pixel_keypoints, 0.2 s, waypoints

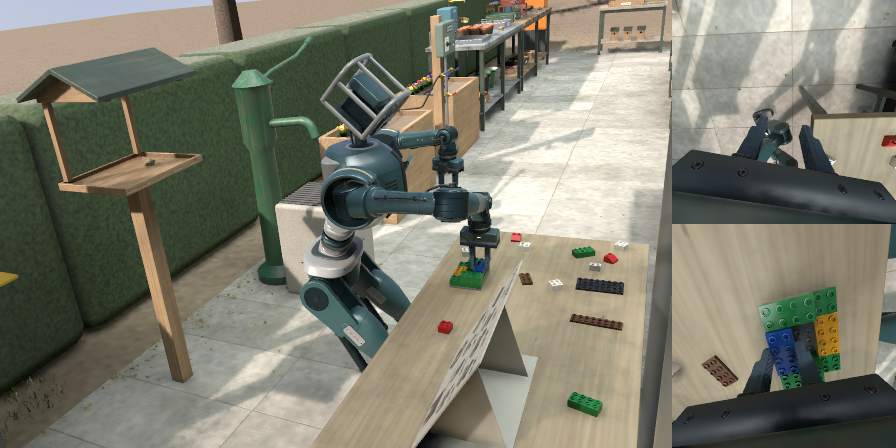R 445 128 1859, 10 92 38, -90 -8 43, 31. L 427 -133 2289, 9 92 38, 74 19 -64, 45. Base. Camera 917, -10 -92 -38

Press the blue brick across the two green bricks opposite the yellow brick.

R642508501645561504639561497 L610401500 B500500500
